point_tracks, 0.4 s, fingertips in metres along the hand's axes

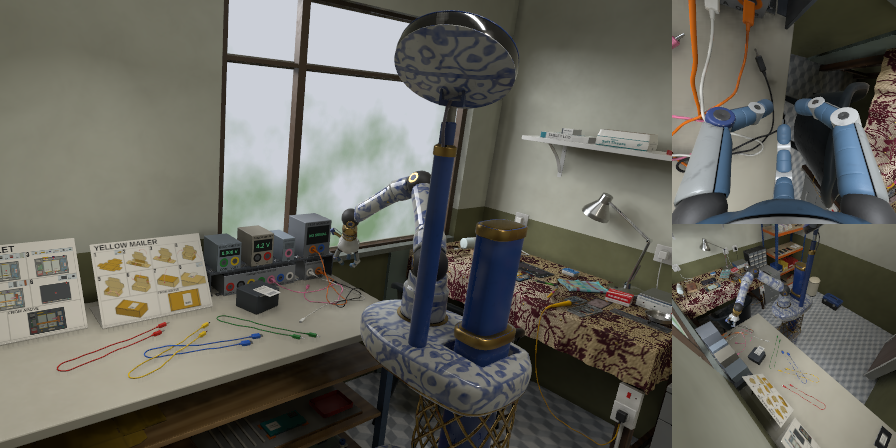R 49 157 2107, -4 72 70, 96 -18 24, 30, tips 0 -23 146, 20 11 147, -20 11 147. Base. Camera 818, 9 -96 -26
0: (348.1, 240.5, 2.023)
1: (340.9, 261.5, 2.101)
2: (352.1, 259.1, 2.112)
3 thumb: (0.000, -0.023, 0.146)
4 index: (0.020, 0.011, 0.147)
5 middle: (-0.020, 0.011, 0.147)
base: (0.000, 0.000, 0.000)

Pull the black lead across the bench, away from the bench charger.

0: (353.4, 244.2, 2.033)
1: (349.0, 266.5, 2.106)
2: (360.7, 265.3, 2.106)
4 index: (0.019, 0.012, 0.147)
5 middle: (-0.020, 0.012, 0.146)
